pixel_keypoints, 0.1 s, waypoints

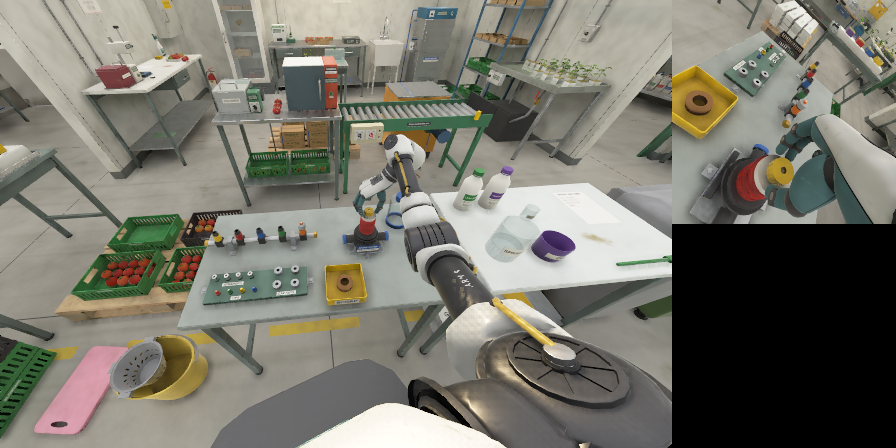R 116 -46 784, 0 70 72, -99 9 -9, 38, tips 15 20 125, 23 73 125, 6 73 126, -10 41 66, -21 39 59. Base. Head -22 46. Camera 685, 0 -69 -72

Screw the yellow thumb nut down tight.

R536437503541478503522480502t500500500i500501500m500500500r500500500l500500500 B500500500 E502500
